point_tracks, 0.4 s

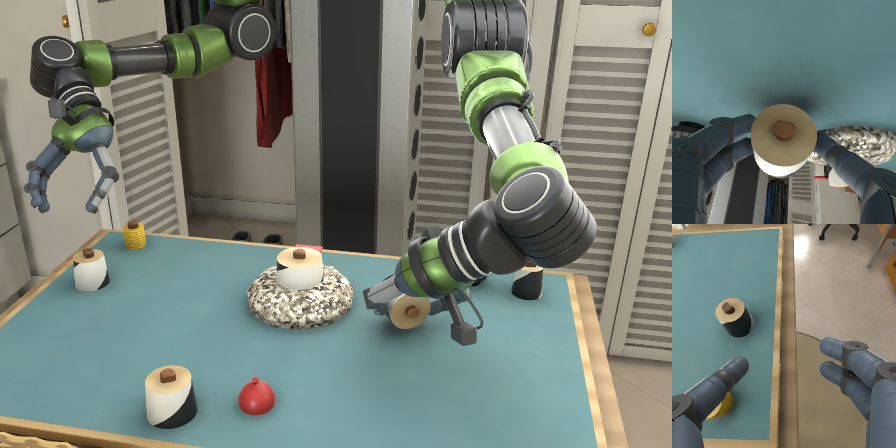R -395 -34 1015, -9 94 -33, -99 -6 11, 62, tips 0 -40 146, 12 39 147, -12 39 147. L 86 94 834, -20 41 89, -95 13 -27, 47, tips 0 32 145, 12 -32 147, -12 -32 146. Base. Camera 499, 0 -90 -43
0: (83.1, 126.8, 1.055)
1: (92.5, 201.4, 1.011)
2: (39.6, 198.4, 1.020)
3: (0.000, -0.040, 0.146)
4: (0.012, 0.039, 0.147)
5: (-0.012, 0.039, 0.147)
10: (439.2, 266.1, 0.727)
11: (380.2, 305.8, 0.825)
12: (431.4, 297.0, 0.843)
13: (0.000, 0.032, 0.145)
14: (0.012, -0.032, 0.147)
15: (-0.012, -0.032, 0.146)
base: (0.000, 0.000, 0.000)

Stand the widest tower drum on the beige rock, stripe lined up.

0: (83.1, 126.8, 1.055)
1: (92.4, 201.3, 1.011)
2: (39.5, 198.4, 1.020)
10: (417.0, 210.6, 0.733)
11: (377.3, 280.6, 0.817)
12: (418.9, 275.3, 0.829)
13: (0.000, 0.011, 0.139)
14: (0.012, -0.014, 0.142)
15: (-0.012, -0.014, 0.142)
